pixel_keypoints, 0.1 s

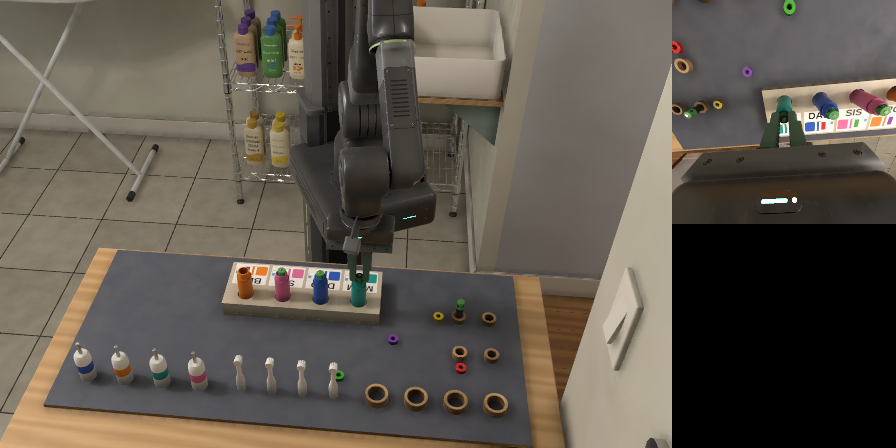R 42 87 1295, 0 75 66, -99 -7 8, 12. Base. Camera 1026, 0 -76 -65

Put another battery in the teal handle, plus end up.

R524496500537574500507571501 B500500500
